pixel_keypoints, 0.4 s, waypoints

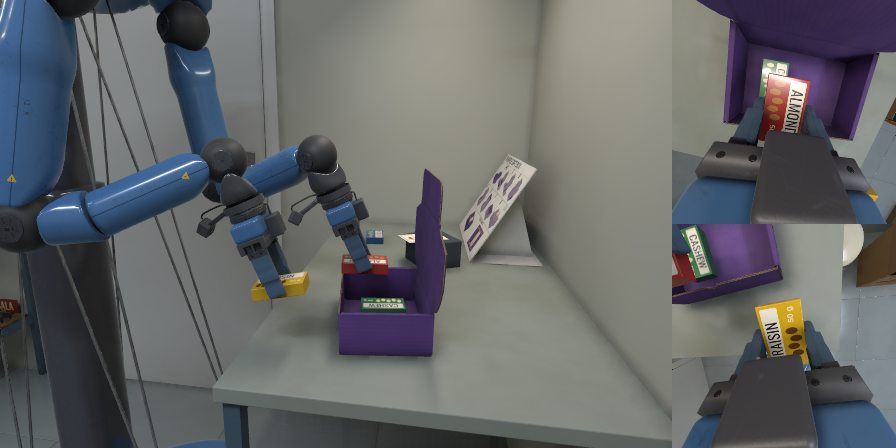R -97 100 783, 38 91 19, -9 24 -97, 54. L 54 70 906, 40 89 20, -5 24 -97, 54. Base. Camera 412, 0 -97 -24

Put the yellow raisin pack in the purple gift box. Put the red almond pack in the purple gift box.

R414490498447574496438597502 L517488425544585427542566426 B500500500
